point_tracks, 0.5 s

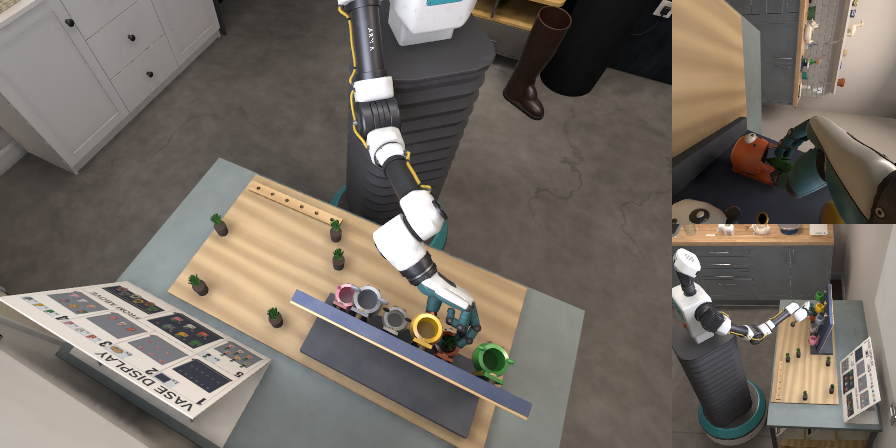R 220 221 754, 1 99 13, 99 1 -12, 20, tips 15 26 124, 23 59 125, 7 64 125, -10 43 56, -22 41 51. Base. Camera 914, -1 -50 -86
0: (451.2, 276.9, 0.739)
1: (438.7, 337.2, 0.757)
2: (460.3, 338.1, 0.752)
3: (0.015, 0.026, 0.124)
4: (0.023, 0.059, 0.125)
5: (0.007, 0.064, 0.125)
6: (-0.010, 0.043, 0.056)
7: (-0.022, 0.041, 0.051)
base: (0.000, 0.000, 0.000)

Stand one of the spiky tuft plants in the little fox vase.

0: (451.4, 277.2, 0.740)
1: (437.5, 337.3, 0.758)
2: (461.8, 338.3, 0.752)
3: (0.015, 0.023, 0.124)
4: (0.024, 0.063, 0.125)
5: (0.007, 0.067, 0.125)
7: (-0.021, 0.041, 0.051)
